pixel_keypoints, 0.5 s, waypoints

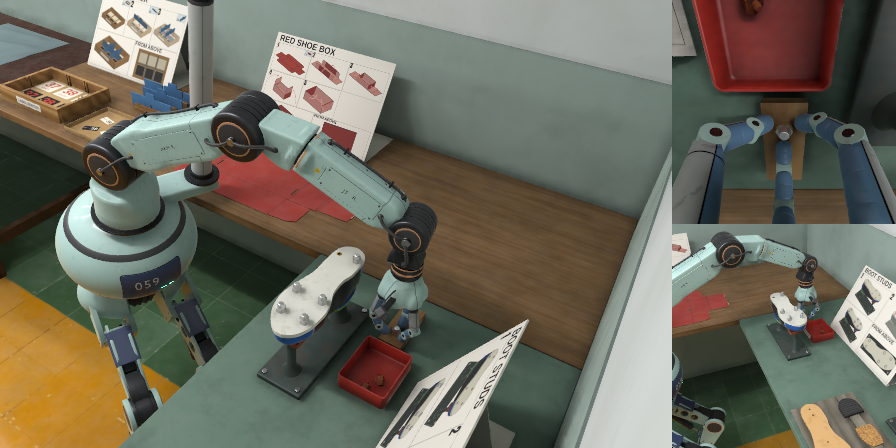R 123 210 1195, -5 80 59, -46 -54 70, 26, tips 0 -21 146, 19 11 147, -18 10 147. Camera 915, 5 -80 -60

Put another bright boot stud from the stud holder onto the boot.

R567589500564664504555646498t500504500i495497500m506498500
